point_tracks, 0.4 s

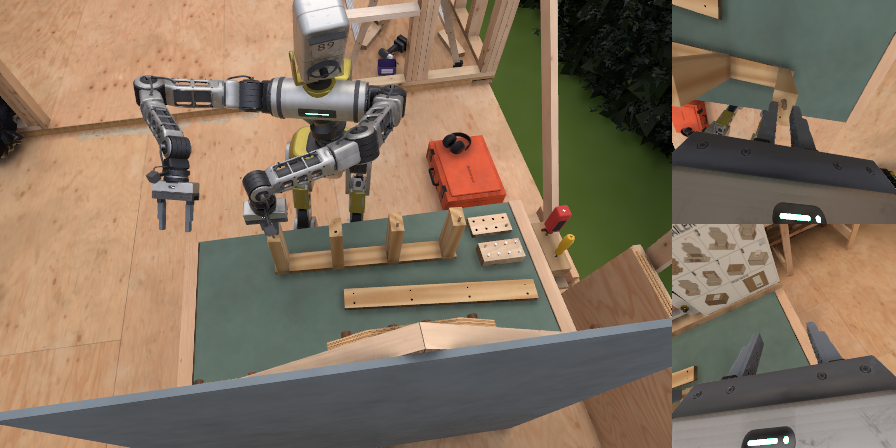R -432 7 1160, -7 99 13, -99 -8 9, 62. L -181 18 1216, 3 52 85, -100 8 -1, 18. Base. Camera 1317, -4 -52 -85
0: (175.2, 180.7, 1.144)
1: (188.9, 226.7, 1.156)
2: (159.8, 224.3, 1.163)
10: (263.2, 205.5, 1.114)
11: (264.0, 229.8, 1.216)
12: (277.5, 228.7, 1.216)
base: (0.000, 0.000, 0.000)

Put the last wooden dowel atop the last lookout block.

0: (175.2, 180.6, 1.145)
1: (188.9, 226.5, 1.156)
2: (159.8, 224.1, 1.164)
10: (262.5, 203.1, 1.105)
11: (263.4, 227.7, 1.207)
12: (277.0, 226.6, 1.207)
